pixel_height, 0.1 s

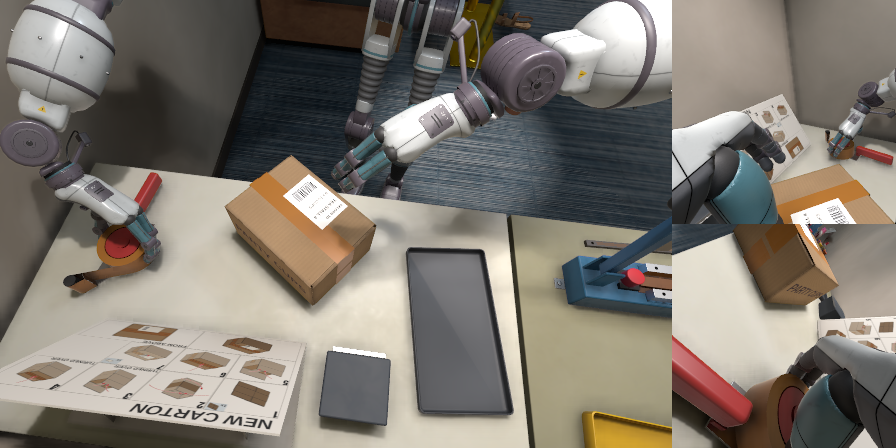R -436 744 325, -11 93 -36, 95 -1 -31, 101, tips 20 -2 153, 30 118 155, 5 119 155. L 66 493 372, -47 87 15, 67 24 70, 97, tips 21 0 153, 29 -117 155, 6 -116 155. Base. Camera 784, 3 89 45, 100 -3 0

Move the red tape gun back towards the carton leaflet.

R127242038500500500500t500501501i500501500m500501500 L365159291500500500501t499501500i500500500 B500500500
